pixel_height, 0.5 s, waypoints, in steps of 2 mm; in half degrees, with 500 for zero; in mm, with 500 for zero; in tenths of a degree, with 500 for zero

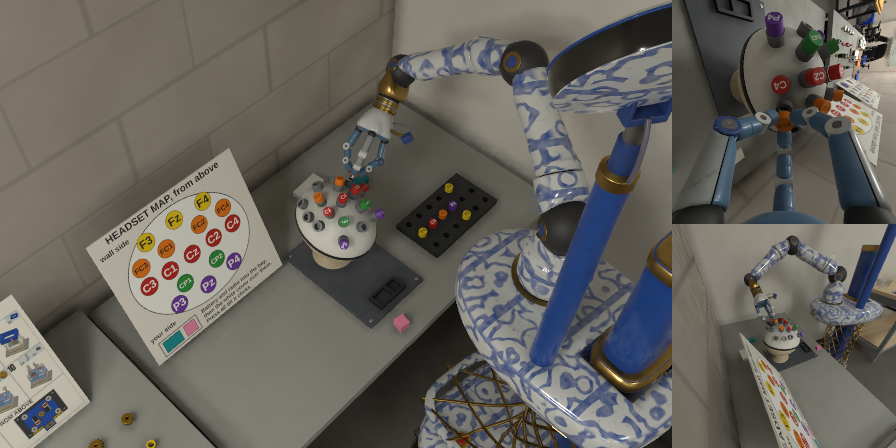R 37 1366 1226, -42 64 -65, -81 -59 -5, 15, tips 0 -16 146, 14 8 145, -13 8 146. Base. Camera 2331, -1 79 61, 100 1 0

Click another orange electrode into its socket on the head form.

R352173478500500500485t500514493i483490490m518489489 B500500500
